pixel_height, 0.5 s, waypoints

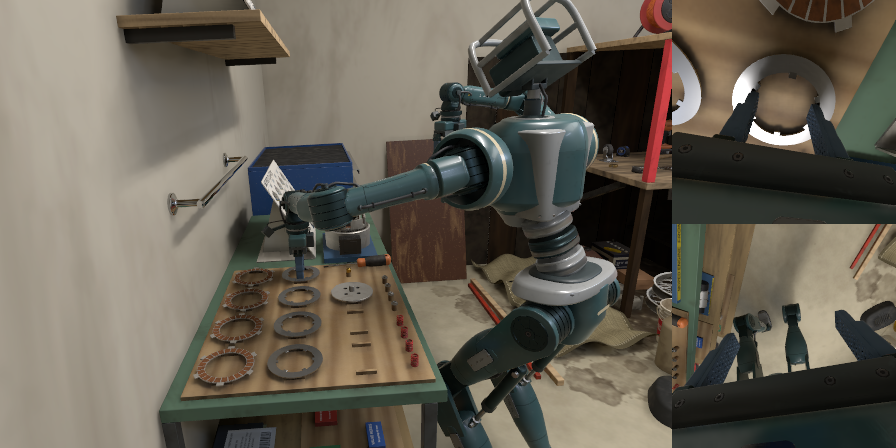R 368 249 1454, 0 100 0, 79 0 62, 110. L -128 510 1162, 0 100 0, -5 0 100, 56. Base. Camera 536, -1 30 95, 100 5 0

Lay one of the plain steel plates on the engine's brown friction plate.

L302246094500500500503 B500500500
